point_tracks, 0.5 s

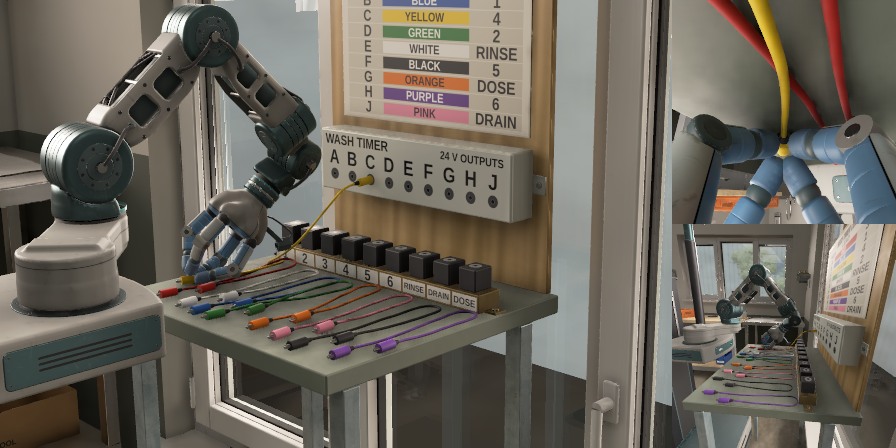R -238 77 1880, -64 76 -12, -17 -30 -94, 8, tips 0 -18 155, 18 0 155, 0 9 153, -10 0 153. Base. Camera 523, -2 -97 -23
0: (239.6, 214.9, 1.895)
1: (195.4, 271.0, 1.893)
2: (190.5, 266.7, 1.867)
3: (0.000, -0.018, 0.155)
4: (0.018, 0.000, 0.155)
5: (0.000, 0.009, 0.153)
6: (-0.010, 0.000, 0.153)
base: (0.000, 0.000, 0.000)

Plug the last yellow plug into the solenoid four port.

0: (237.3, 185.5, 1.873)
1: (202.3, 247.9, 1.881)
2: (198.2, 246.3, 1.861)
3: (0.000, -0.016, 0.155)
4: (0.013, 0.000, 0.153)
5: (0.000, 0.010, 0.153)
